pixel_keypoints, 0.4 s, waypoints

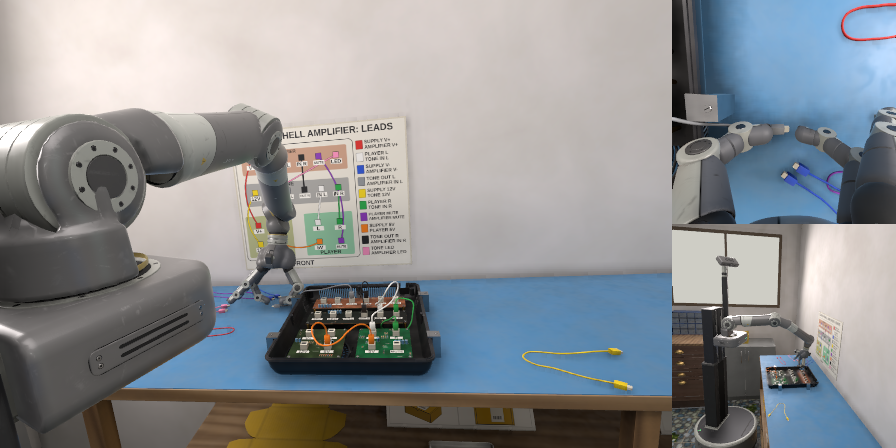R -181 234 1086, -5 100 -4, -99 -4 12, 27, tips 0 -26 158, 30 120 161, 0 24 160, -30 123 158. Base. Camera 437, -8 -98 -19

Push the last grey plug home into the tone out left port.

R439555500447617497428616499t500500500i500505496m500500500r500501499 B500500500
